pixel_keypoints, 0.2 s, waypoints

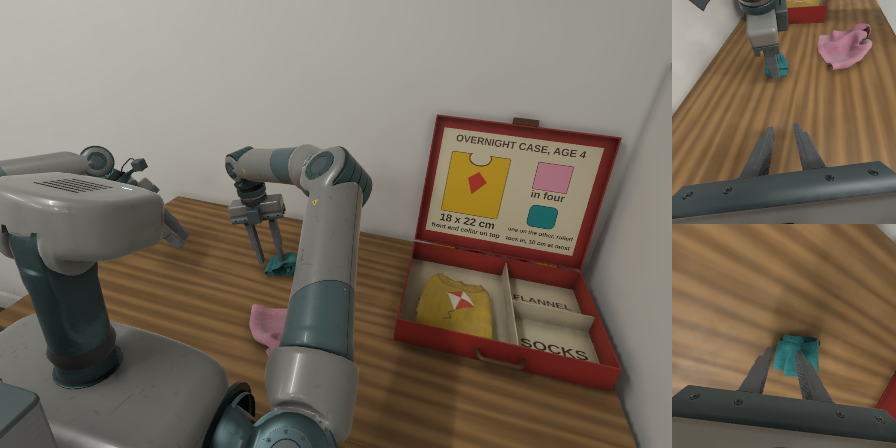R -169 86 1109, 17 87 46, 98 -13 -12, 42. L -393 38 1076, 62 69 37, -1 48 -88, 36. Base. Camera 651, 6 -88 -48

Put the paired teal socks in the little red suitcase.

R423493504423555504446551504 L308471500 B500500500
